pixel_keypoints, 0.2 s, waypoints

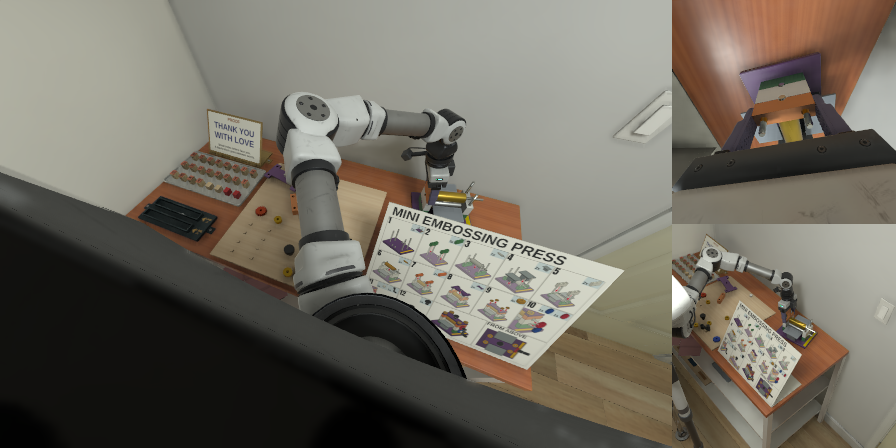R 300 -104 725, 16 57 80, 13 -82 56, 75. Base. Head 22 56. Camera 642, 0 -56 -83

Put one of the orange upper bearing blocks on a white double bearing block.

R600405500594470494591432505 B500500500
